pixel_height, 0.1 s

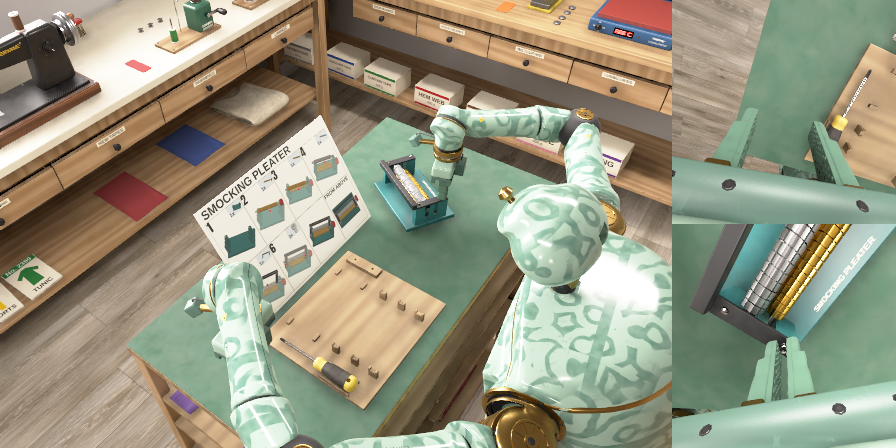R 230 1006 1088, 1 100 -1, 35 0 94, 8. L -183 913 561, 0 100 0, 49 0 87, 52. Base. Camera 1097, -3 71 70, 100 4 0

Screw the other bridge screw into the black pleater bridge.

R442192092500475501510 L251360184500500500500 B500500500
